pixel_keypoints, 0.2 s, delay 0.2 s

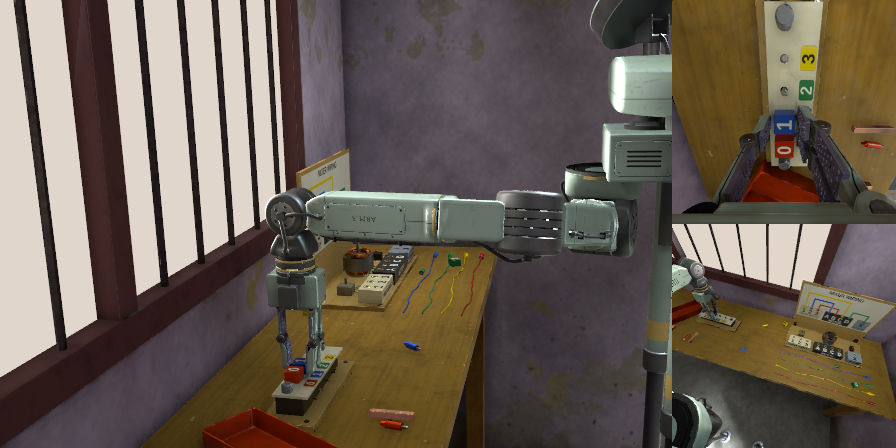R -59 220 1263, 4 98 21, 96 2 -27, 33. Base. Camera 556, -4 -98 -21

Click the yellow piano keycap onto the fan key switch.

R467565508446666505480672511 B500500500
